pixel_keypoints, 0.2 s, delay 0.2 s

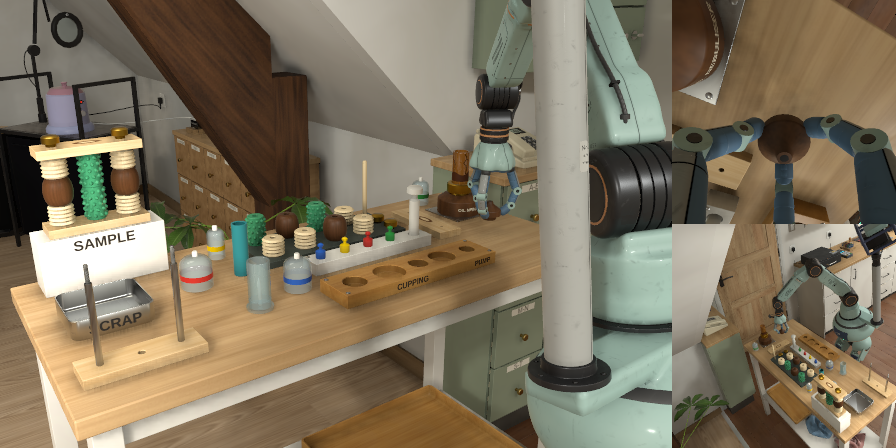R 332 -32 1408, 2 95 32, 48 27 -83, 40, tips 0 -28 145, 24 14 146, -24 14 146. Base. Camera 482, -1 -95 -33

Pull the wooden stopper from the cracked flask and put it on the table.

R654415507643491502658499511t500529485i464479475m536479475
